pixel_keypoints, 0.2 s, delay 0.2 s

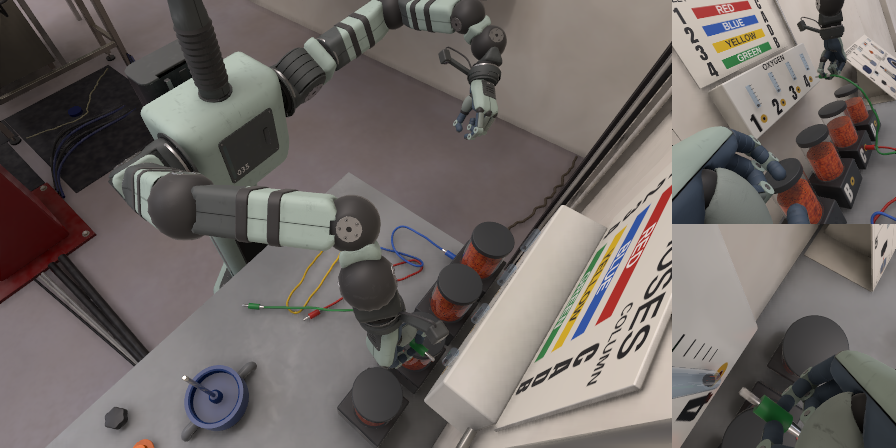R 127 189 592, 73 19 65, -48 83 29, 3, tips 15 26 90, 16 46 92, 6 38 53, -8 37 47. L 268 -186 808, -34 79 50, -19 -58 79, 14, tips 14 -21 90, 14 -58 92, 6 -36 63, -8 -34 55. Base. Camera 861, -3 -55 -83

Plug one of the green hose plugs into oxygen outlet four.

R530686496587678493580690492t501506497i502491494m500500499r500500500 L655285499t500500500i500500499m500500499r500500500 B500500500
